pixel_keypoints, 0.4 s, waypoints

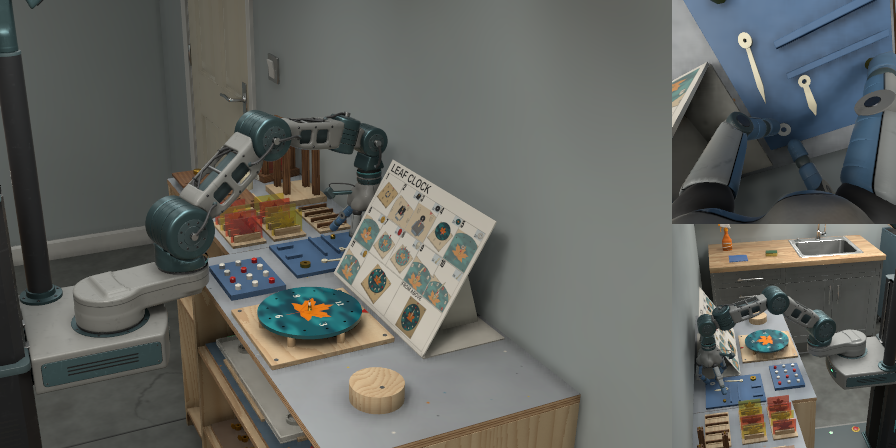R 85 48 2129, 4 94 35, 69 -27 67, 22, tips 0 -20 157, 124 0 138, 0 20 157, -124 0 138. Base. Camera 871, 0 -93 -38

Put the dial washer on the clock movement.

R532465502527539501540530503t500500500i500500500m500500500r500500500 B500500500
